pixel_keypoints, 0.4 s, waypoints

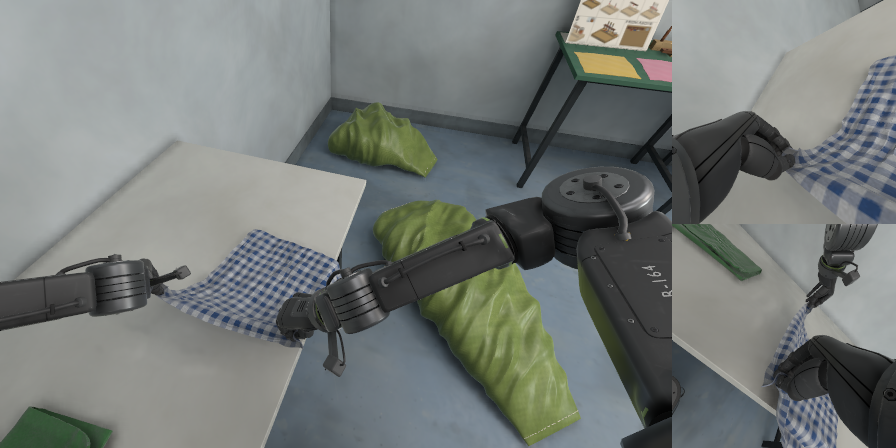R -67 204 553, 0 66 75, -95 -24 21, 0, tips 12 43 101, 18 48 106, 3 48 106, -11 40 102, -24 42 92. L -358 134 616, -3 64 77, 59 63 -50, 0, tips 14 -37 102, 17 -48 106, 4 -45 103, -11 -42 103, -23 -43 92. Base. Head 0 49. Camera 1460, 0 -66 -75

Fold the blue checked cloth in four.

R456622502467669501457663501t502505498i499489496m500494497r500501500l500500500 L294549500t500492497i500509497m500500501l500500500 B500500500
